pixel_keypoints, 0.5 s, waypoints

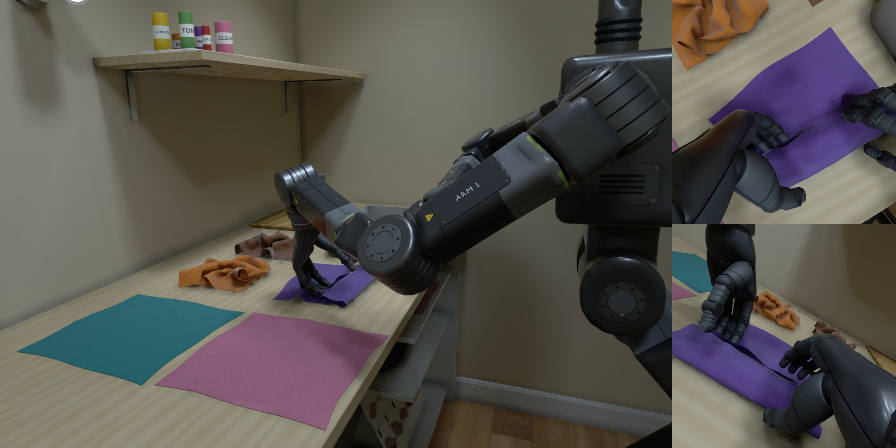R 70 94 1123, -36 92 11, -90 -38 20, 57, tips 15 11 125, 21 83 126, 4 83 126, -13 80 122, -28 84 110. L 3 109 1031, 72 68 14, 64 -56 -52, 64, tips 15 -7 124, 21 -86 126, 5 -87 124, -11 -85 120, -28 -89 109. Base. Camera 1191, -2 -97 -24

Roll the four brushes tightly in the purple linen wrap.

R549486500546569499512548501t500498500i500501500m500501500r500504499l500503500 L458520501514561499487594502t500501500i500499500m498490502r498485500l500500500 B500500500
